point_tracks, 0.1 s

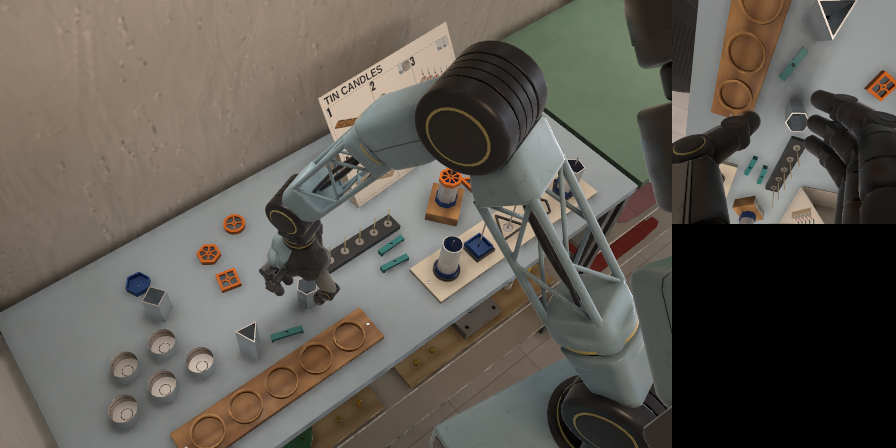R -67 127 1368, 0 57 82, -83 -46 32, 54, tips 0 -40 176, 30 37 178, 0 37 178, -30 37 178. Base. Camera 1349, 0 -58 -81
0: (299.7, 254.1, 1.270)
1: (317.0, 294.6, 1.357)
2: (287.4, 276.9, 1.380)
3: (0.000, -0.040, 0.176)
4: (0.030, 0.037, 0.178)
5: (0.000, 0.037, 0.178)
6: (-0.030, 0.037, 0.178)
base: (0.000, 0.000, 0.000)

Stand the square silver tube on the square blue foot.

0: (268.7, 257.4, 1.269)
1: (288.9, 296.9, 1.357)
2: (258.0, 281.1, 1.378)
4: (0.030, 0.038, 0.178)
5: (0.000, 0.038, 0.178)
